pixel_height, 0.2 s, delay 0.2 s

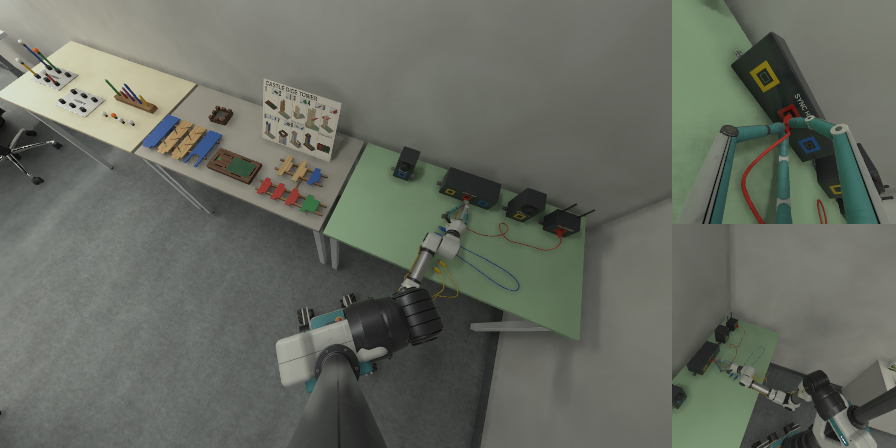R 614 1064 561, 50 24 83, 80 -48 -35, 5, tips 0 -5 198, 14 7 201, -6 3 199. Base. Camera 1099, 0 92 40, 100 0 0

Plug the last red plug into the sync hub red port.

R463203039503500499495t500502500i497499499m507497497 B500500500
